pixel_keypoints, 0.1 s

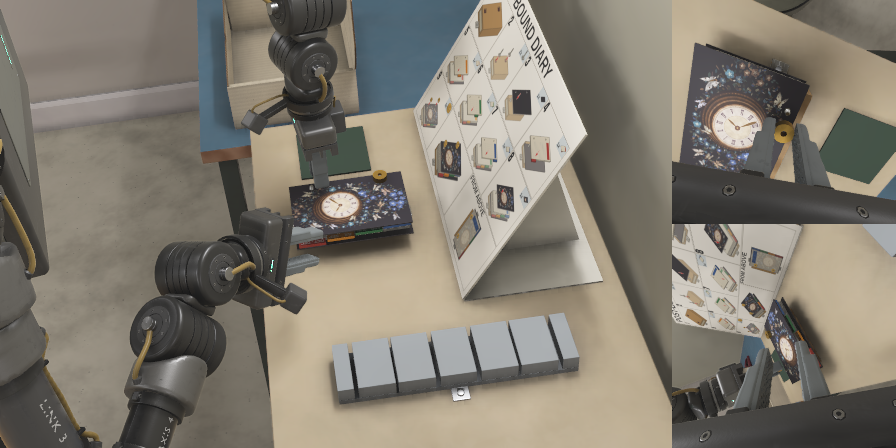R -34 30 1366, 58 -12 81, -15 96 25, 25. L -25 -74 1564, 9 72 69, -24 -66 72, 19. Base. Camera 1100, -9 -72 -69

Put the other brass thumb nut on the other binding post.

R413554500 L466330500474421496477434505 B500500500
